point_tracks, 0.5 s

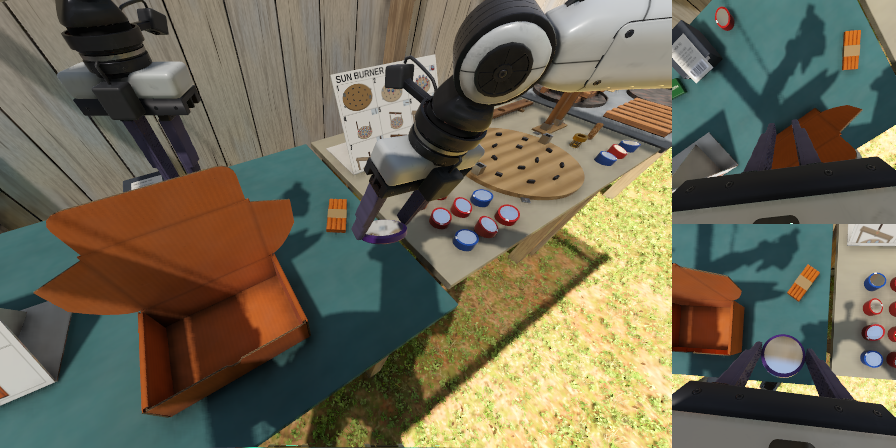R 77 -2 409, -19 52 84, 90 -25 36, 80. L -251 -74 413, 0 67 74, 100 -1 1, 30. Base. Head 0 48. Camera 510, 0 -67 -74
0: (415.0, 172.3, 0.309)
1: (355.3, 229.9, 0.391)
2: (405.8, 214.8, 0.427)
10: (144.0, 105.6, 0.324)
11: (200.3, 178.8, 0.413)
12: (170.0, 179.1, 0.412)
base: (0.000, 0.000, 0.000)
head: (-0.001, 0.838)

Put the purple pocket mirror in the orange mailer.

0: (316.6, 231.7, 0.306)
1: (268.0, 277.4, 0.377)
2: (311.6, 245.3, 0.430)
10: (143.6, 105.3, 0.323)
11: (200.1, 178.6, 0.413)
12: (169.8, 178.9, 0.412)
head: (-0.002, 0.836)
